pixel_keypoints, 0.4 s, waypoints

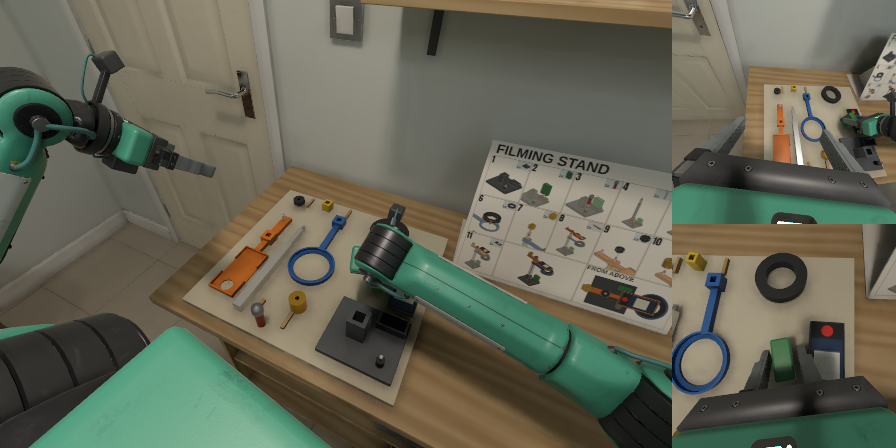R 94 99 691, 10 26 96, 98 12 -14, 38. L -259 -113 552, 46 10 88, 79 41 -46, 110. Base. Head 34 42. Camera 599, 0 -74 -68

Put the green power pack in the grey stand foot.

R544553496538564493547566500 L275365500 B500500500
